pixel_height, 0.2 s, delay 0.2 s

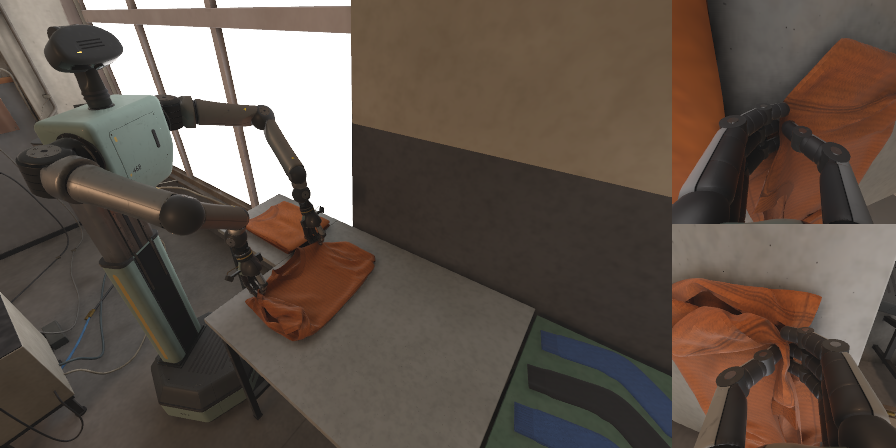R -313 884 806, 23 96 -17, -77 29 57, 2, tips 0 -9 145, 23 5 146, 0 10 148, -23 7 146. L -108 884 1077, 25 95 -19, 76 -32 -56, 0, tips 0 6 143, 23 -3 144, 0 -12 148, -23 -6 145. Base. Camera 924, -2 59 81, 100 4 0

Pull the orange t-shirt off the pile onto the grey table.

R260289040500500500512t500493500i500509501m500505499r500508500 L318241041500500500515t500511502i500489503m500496499r500491502 B500500500
